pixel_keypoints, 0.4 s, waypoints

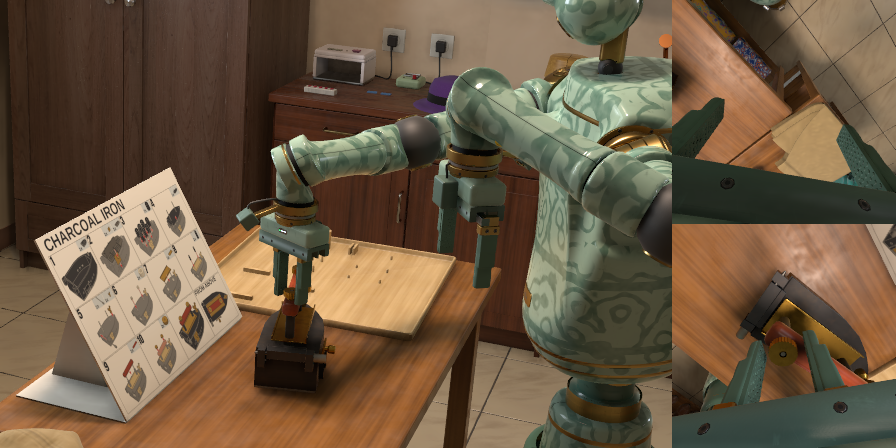R -71 107 1764, -7 94 33, -70 -28 65, 37. L 165 47 1449, -6 94 34, 29 34 -89, 110. Base. Camera 1635, 6 -94 -33

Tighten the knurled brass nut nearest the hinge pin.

R458492500462604505447595495 L634421500 B500500500
